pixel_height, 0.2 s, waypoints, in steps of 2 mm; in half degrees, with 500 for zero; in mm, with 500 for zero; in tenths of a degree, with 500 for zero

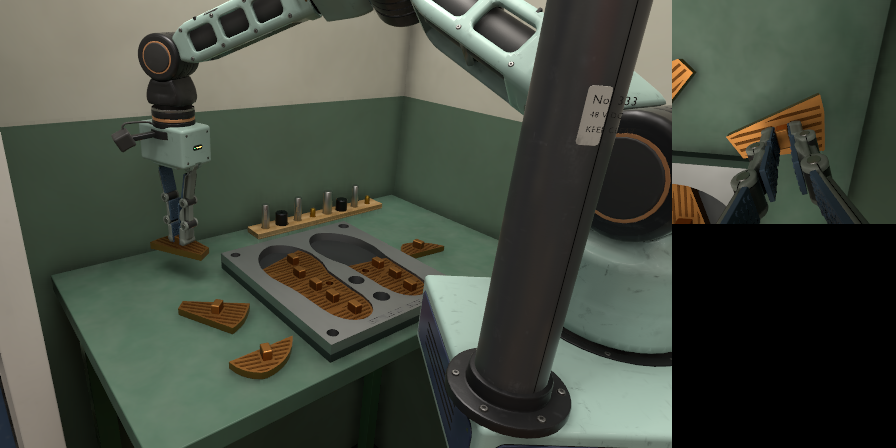R -241 356 773, -1 100 0, -86 -1 51, 12. Base. Camera 1284, 2 39 92, 100 -5 0

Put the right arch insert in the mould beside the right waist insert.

R213221472499539500488 B500500500
